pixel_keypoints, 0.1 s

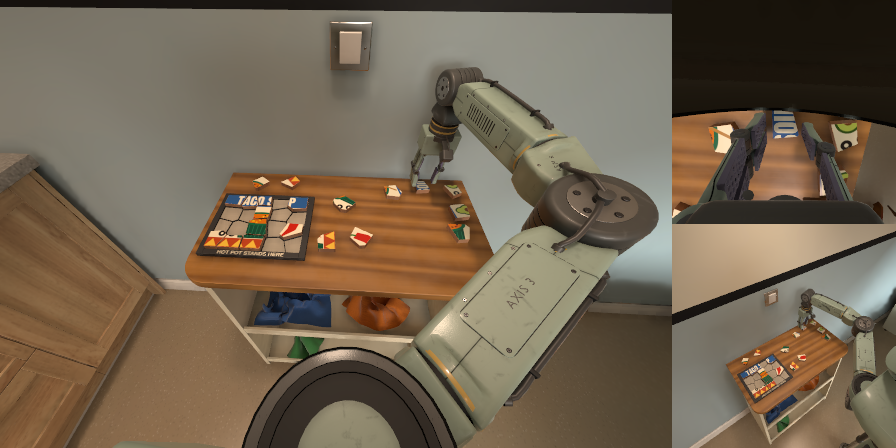R 251 -134 716, -1 61 79, 100 2 -1, 45. Base. Camera 1341, 0 -66 -75

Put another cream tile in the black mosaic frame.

R599375503574429503597430503
